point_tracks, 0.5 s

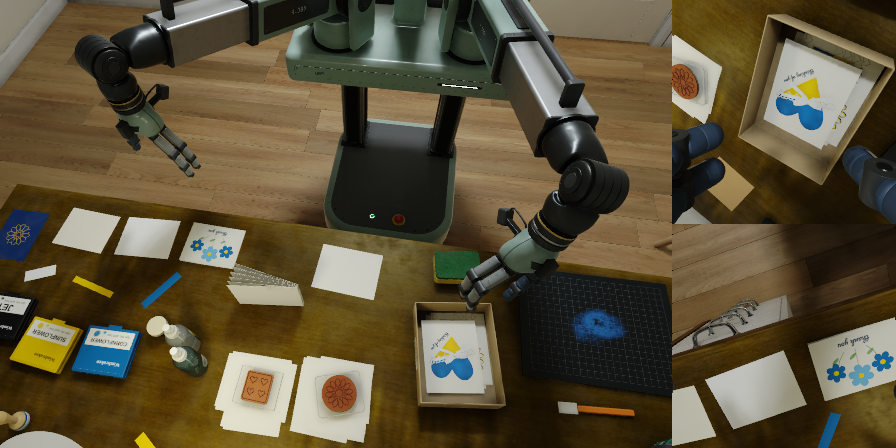R -362 -143 906, 5 49 87, 90 36 -26, 126, tips 0 -75 146, 12 74 147, -12 74 147. L 255 118 714, -29 68 67, 91 -1 41, 69, tips 0 44 146, 12 -43 146, -12 -43 146. Camera 1642, -5 -49 -87
0: (136.1, 113.9, 0.802)
1: (134.7, 144.0, 0.925)
2: (190.3, 165.9, 0.888)
3: (0.000, -0.075, 0.146)
4: (0.012, 0.074, 0.147)
5: (-0.012, 0.074, 0.147)
10: (533.1, 248.2, 0.633)
11: (509.8, 292.6, 0.732)
12: (468.3, 297.1, 0.696)
13: (0.000, 0.044, 0.146)
14: (0.012, -0.043, 0.146)
15: (-0.012, -0.043, 0.146)

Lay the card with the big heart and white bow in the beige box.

done
